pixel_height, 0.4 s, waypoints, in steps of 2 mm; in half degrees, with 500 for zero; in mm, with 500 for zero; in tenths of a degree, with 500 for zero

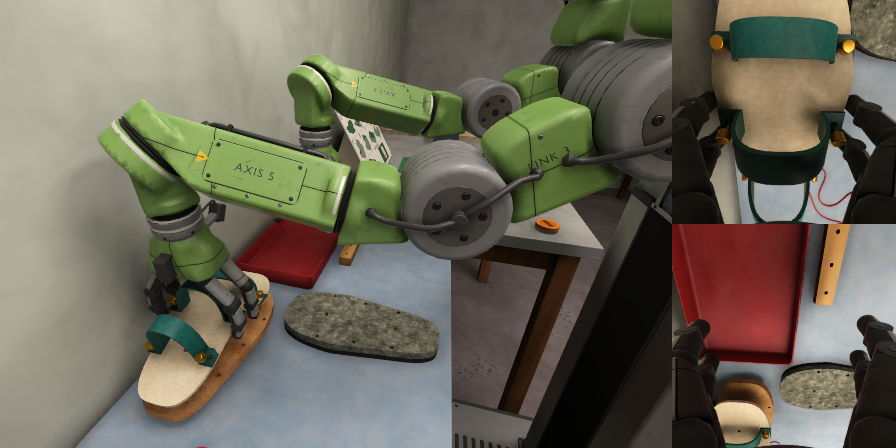R -34 326 652, 0 100 0, 98 0 -19, 126, tips 18 -74 146, 18 74 147, -18 74 147, -18 -75 146. L -178 355 397, 4 99 13, 96 -1 -27, 112, tips 18 62 147, 18 -66 147, -18 -61 148, -18 56 147. Base. Camera 1224, 1 47 89, 100 -2 0

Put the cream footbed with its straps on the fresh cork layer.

R315215449t500500500i500501500m500499500r500500500 L209318427503500499496t500499500i500503501m500504501r500495501 B500500500
